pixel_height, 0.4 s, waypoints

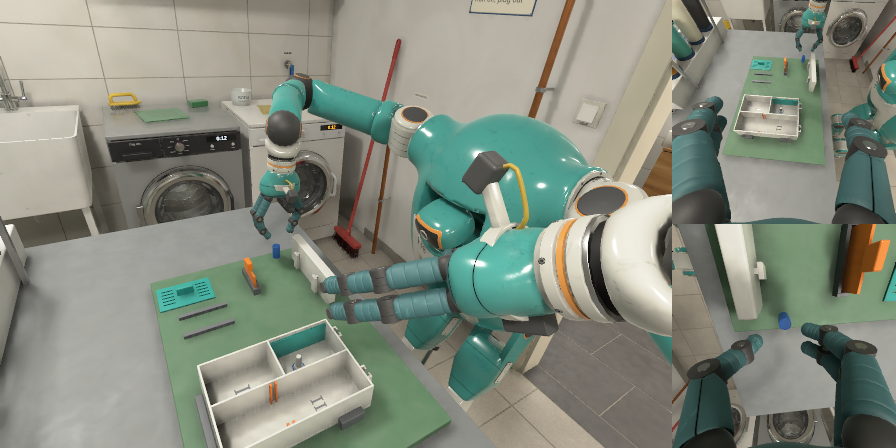R -107 445 723, -7 100 -4, -87 -8 -49, 42, tips 0 -33 146, 12 27 147, -12 27 147. L 78 213 274, -47 59 66, 83 4 55, 126, tips 0 75 145, 12 -74 147, -12 -74 147. Base. Camera 537, 3 50 86, 100 -7 0

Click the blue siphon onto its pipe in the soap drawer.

R276230086500500500495t500504500i500500500m500500500 L402274324 B500500500
